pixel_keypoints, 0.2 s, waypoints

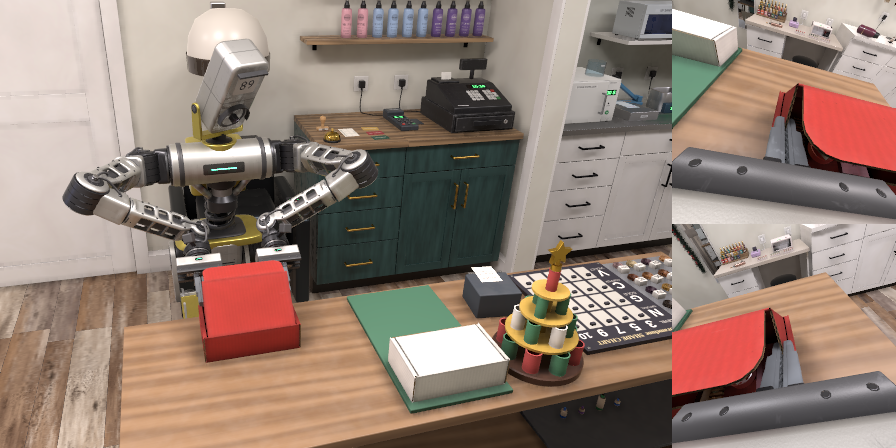R -322 185 1414, 24 77 -59, -96 11 -26, 2. L -128 165 1469, 25 77 -59, -95 9 -29, 2. Base. Camera 906, 3 -90 -44

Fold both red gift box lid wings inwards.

R363552500371611499365612501 L440539499446595500451595498 B500500500
